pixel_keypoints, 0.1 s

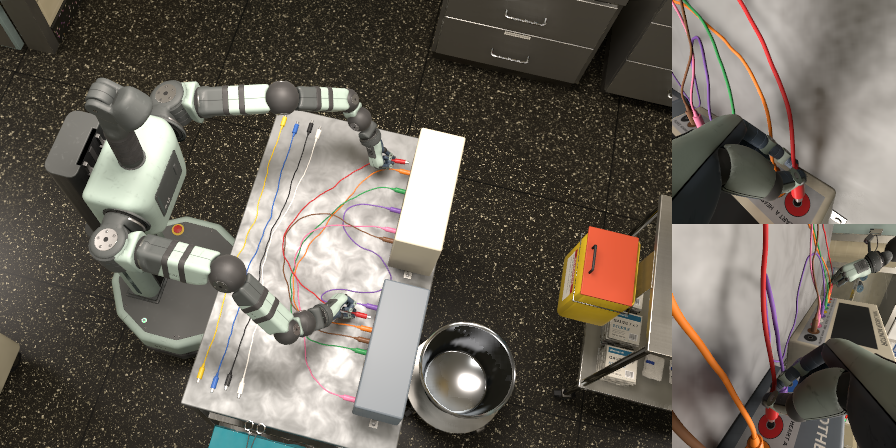R 46 250 2035, 67 44 60, 25 -89 37, 0, tips 13 33 105, 13 49 106, 6 37 59, -8 34 52. L 171 -197 2226, 75 9 65, 22 -97 -13, 0, tips 13 -32 105, 14 -47 106, 5 -37 59, -8 -35 52. Base. Camera 2026, 2 -38 -92

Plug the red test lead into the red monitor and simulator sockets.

R487610499516639499517628499t501504498i501496499m500500500r500500500 L528396499t500495498i501506499m500500500r500500500 B500500500
